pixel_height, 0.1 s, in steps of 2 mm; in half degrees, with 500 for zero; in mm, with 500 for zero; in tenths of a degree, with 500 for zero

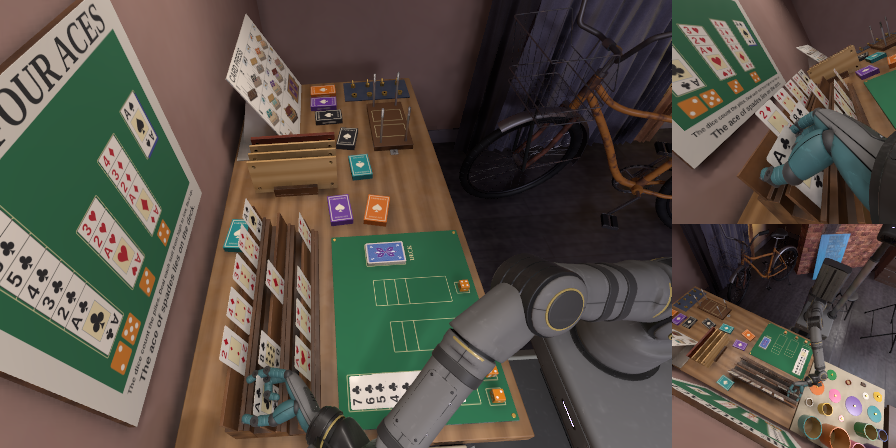R -160 597 145, -98 21 -4, -4 0 100, 29, tips 13 10 105, 13 66 105, 5 37 60. Base. Camera 1524, -3 77 64, 100 4 0

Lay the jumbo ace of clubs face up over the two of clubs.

R250396464500500500485t500504500i500496500m500500498 B500500500
